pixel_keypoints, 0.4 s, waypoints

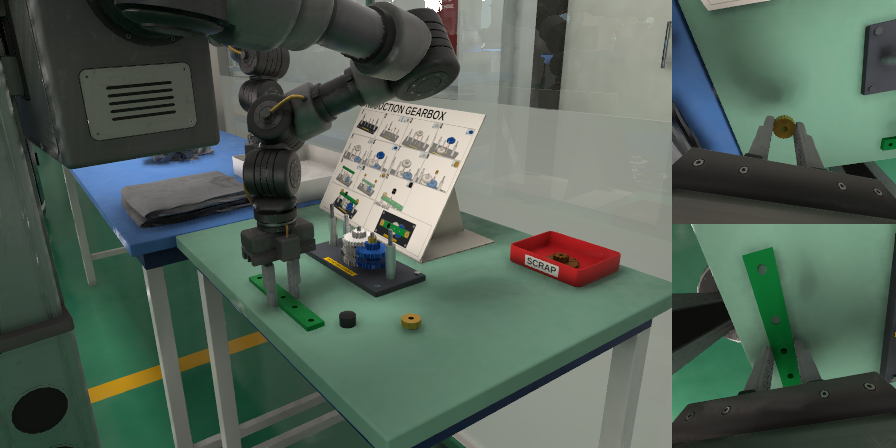R -88 118 897, 4 94 33, 85 -21 49, 30. L -146 -69 1191, 5 94 33, 14 33 -93, 28. Base. Camera 1220, -5 -94 -33

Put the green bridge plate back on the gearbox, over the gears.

R440487493440591502452586486 L429372500434454511433450489 B500500500
